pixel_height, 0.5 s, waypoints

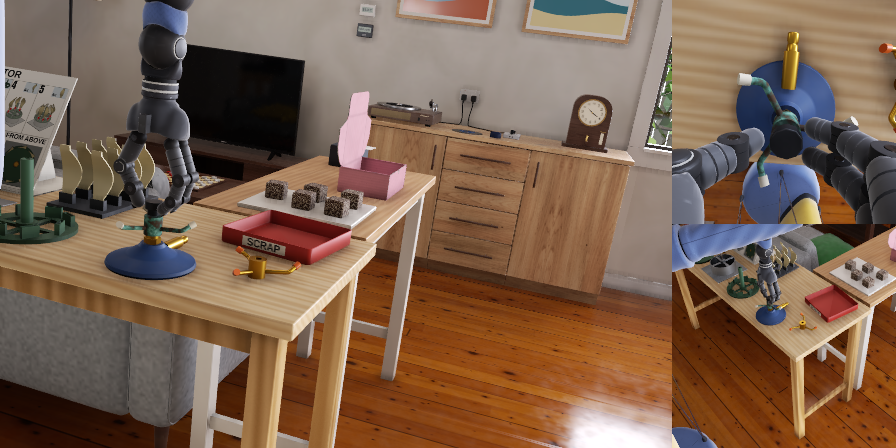R -284 310 1155, -1 100 0, 96 1 -29, 36, tips 0 -30 177, 15 29 178, -15 29 178. Base. Camera 431, 3 26 96, 99 -12 0

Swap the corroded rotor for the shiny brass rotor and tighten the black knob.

R154199120500609500501t500500500i500500500m500500500 B500500500
